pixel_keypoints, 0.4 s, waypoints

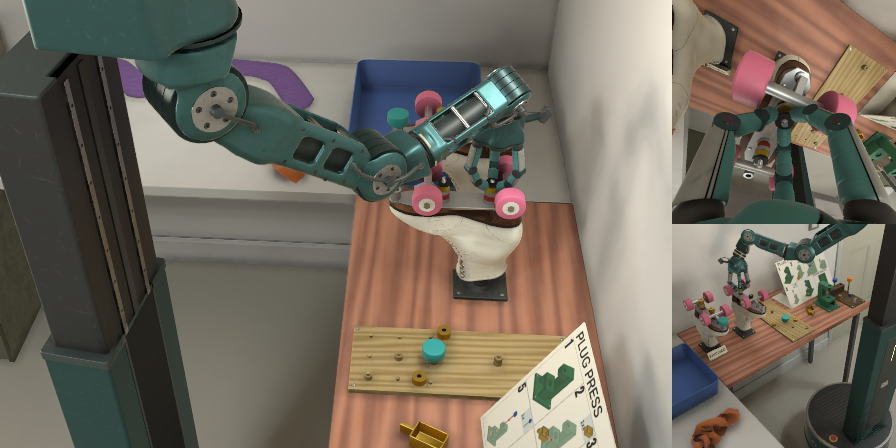R 287 -80 1626, 2 77 64, -16 64 -76, 17, tips 0 -17 152, 15 8 152, -15 9 152. Base. Camera 1261, -2 -77 -64

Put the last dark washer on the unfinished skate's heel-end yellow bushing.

R661351499655421501654443498t500499500i501500500m499500500 B500500500
